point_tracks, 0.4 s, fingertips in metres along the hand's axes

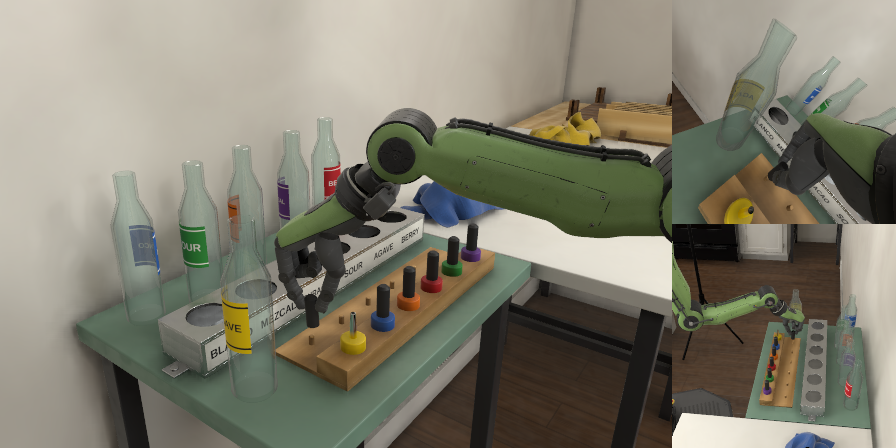R -31 91 691, 1 92 38, -94 -12 31, 3, tips 16 33 124, 16 58 126, 7 44 65, -10 42 57. Base. Camera 1237, -1 -92 -38
0: (306.1, 205.7, 0.645)
1: (317.9, 300.4, 0.687)
2: (300.3, 297.4, 0.694)
3 thumb: (0.016, 0.033, 0.124)
4 index: (0.016, 0.058, 0.126)
5 middle: (0.007, 0.044, 0.065)
6 ring: (-0.010, 0.042, 0.057)
base: (0.000, 0.000, 0.000)

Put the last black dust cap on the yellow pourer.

0: (319.5, 163.8, 0.612)
1: (330.3, 265.8, 0.655)
2: (313.6, 263.5, 0.661)
3 thumb: (0.017, 0.044, 0.121)
4 index: (0.018, 0.046, 0.121)
5 middle: (0.007, 0.045, 0.063)
6 ring: (-0.010, 0.043, 0.056)
